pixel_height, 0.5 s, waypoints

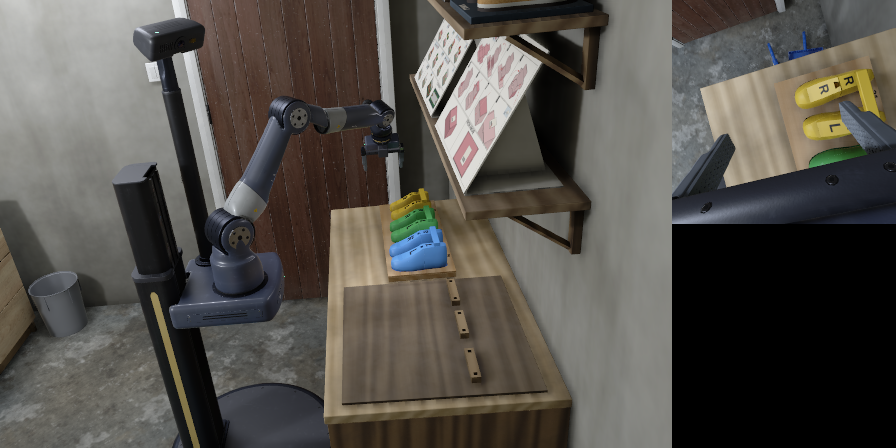R 80 792 1959, 0 92 38, 100 0 0, 110. Base. Camera 1005, -5 45 89, 99 10 0

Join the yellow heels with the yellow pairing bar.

done
